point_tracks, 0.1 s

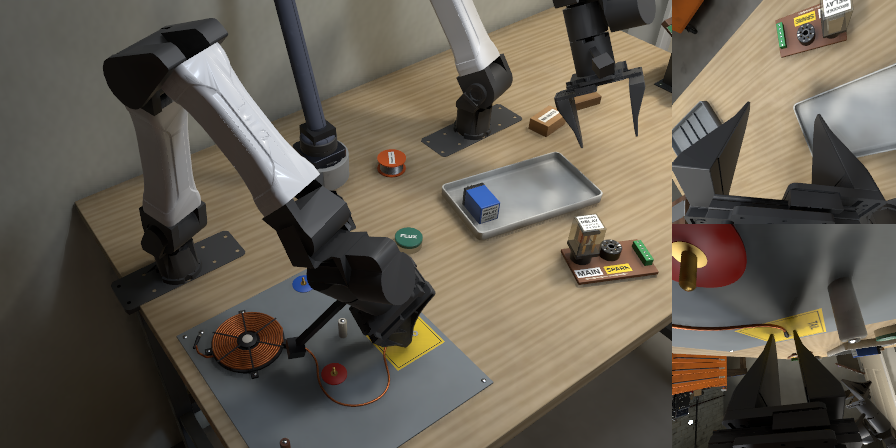R 85 149 929, 66 36 66, -38 -60 70, 22. L 408 -135 1042, 30 92 25, -89 17 43, 75. Camera 755, -4 -74 -68
0: (340.1, 309.8, 0.849)
1: (405.5, 345.8, 0.914)
2: (391.6, 323.2, 0.943)
10: (590.0, 55.1, 1.012)
11: (573.8, 140.5, 1.062)
12: (640.5, 126.2, 1.021)

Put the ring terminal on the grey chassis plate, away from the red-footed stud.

0: (340.1, 309.7, 0.849)
1: (405.4, 345.6, 0.914)
2: (391.7, 323.3, 0.943)
10: (590.0, 55.2, 1.012)
11: (573.8, 140.5, 1.062)
12: (640.5, 126.3, 1.021)
